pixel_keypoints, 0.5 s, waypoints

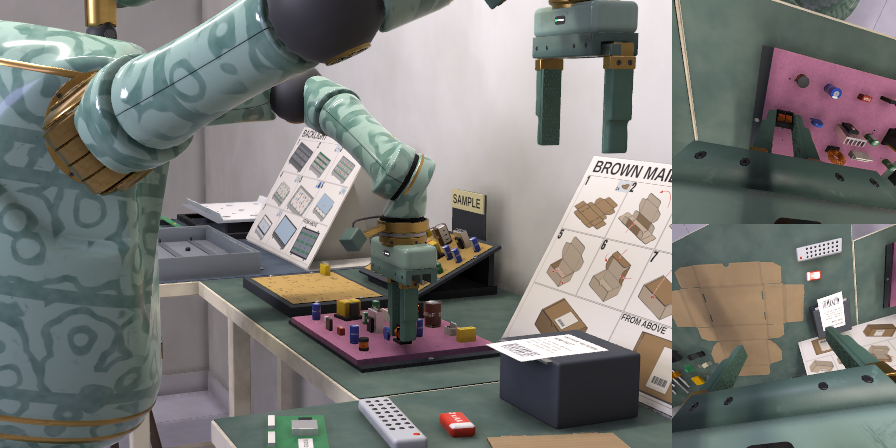R 229 -82 936, 0 99 14, -28 -14 95, 110. L 91 143 1354, 1 99 15, -38 -14 92, 23. Base. Camera 374, 0 -99 -14

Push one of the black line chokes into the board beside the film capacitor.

R745174500 L536462578533582569539586585 B500500500
